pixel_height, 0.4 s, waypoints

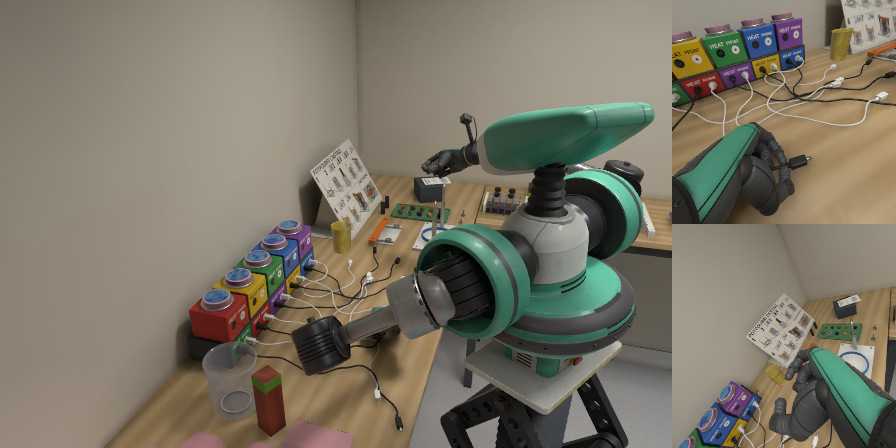R 234 534 1459, -88 47 -5, 3 16 99, 16, tips 17 25 107, 17 69 108, 7 44 74, -10 40 66, -21 39 60. L 112 895 1175, 24 89 39, 87 -1 -50, 0, tips 17 -37 106, 19 -53 108, 6 -44 69, -10 -41 61, -21 -40 55. Base. Camera 895, -2 43 90, 100 4 0

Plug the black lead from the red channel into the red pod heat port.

R421170361500500500501t500500500m500500500r500500500l500500500 L385315050501484495500t501492496i502508495m500499496r500498496l500499497 B500500500
